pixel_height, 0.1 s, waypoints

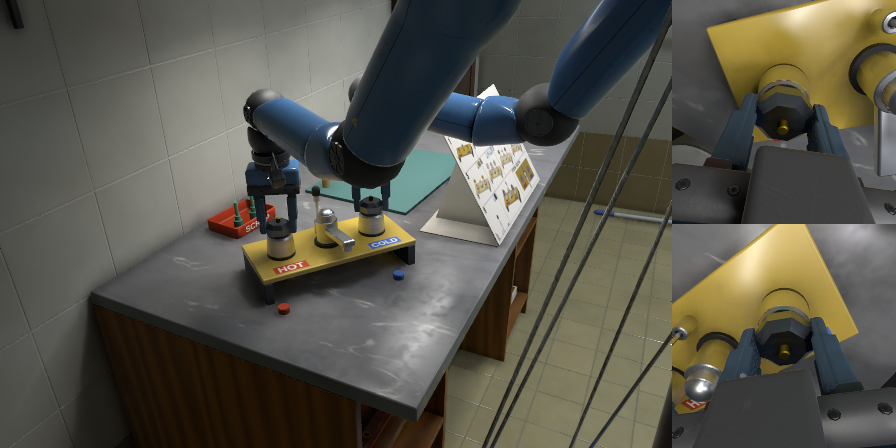R 46 480 1035, -1 100 0, 100 1 2, 47. L -135 480 955, -1 100 0, 100 1 2, 47. Base. Camera 601, -2 45 89, 100 5 0

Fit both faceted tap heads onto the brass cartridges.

R370207110499499500490 L278230109499499499490 B500499500
